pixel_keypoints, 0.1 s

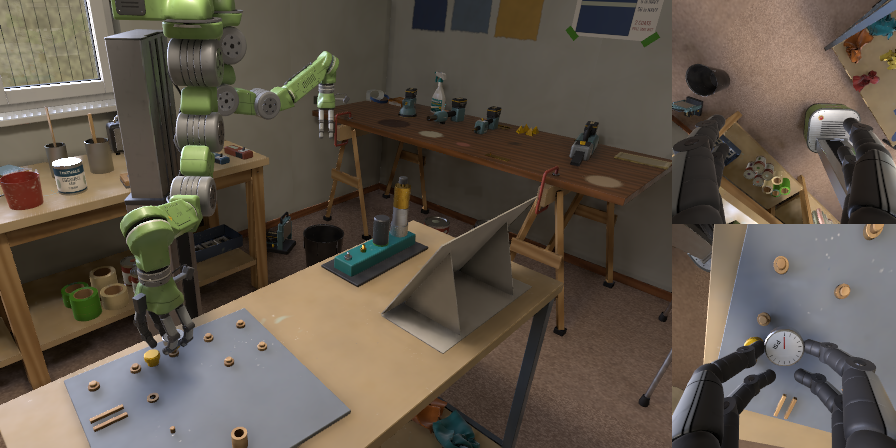R -348 239 1001, -2 90 44, 87 23 -43, 40, tips 18 -27 147, 18 29 147, -18 19 145, -18 -18 145. L -41 -371 1935, -3 90 44, 4 44 -90, 126, tips 18 74 147, 18 -74 147, -18 -74 147, -18 74 147. Base. Camera 751, 2 -90 -44

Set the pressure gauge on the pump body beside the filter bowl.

R321599499322667496338677503t500505499i500493499m500504501r500496501 L489314500 B506504500
